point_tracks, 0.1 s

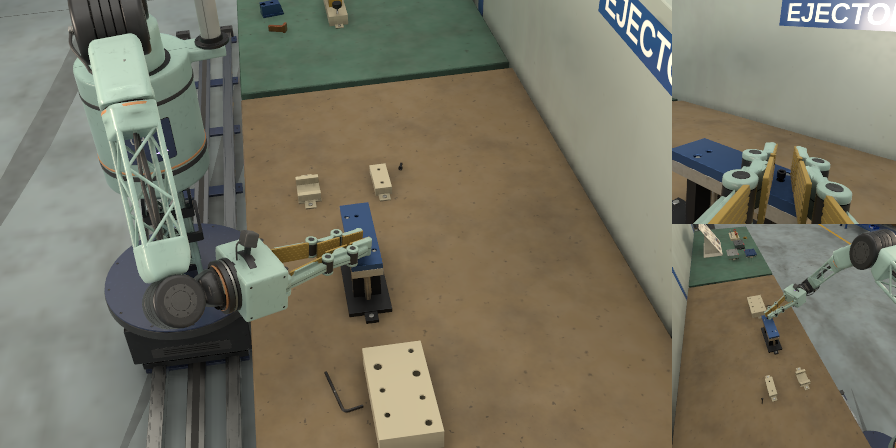R 33 36 1467, 86 -26 45, 52 50 -69, 18. Base. Camera 1944, -7 -78 -62
0: (293.9, 262.6, 1.413)
1: (348.1, 237.9, 1.480)
2: (359.5, 249.1, 1.454)
base: (0.000, 0.000, 0.000)

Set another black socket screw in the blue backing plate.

0: (295.1, 244.6, 1.405)
1: (348.5, 225.7, 1.479)
2: (361.0, 236.1, 1.450)
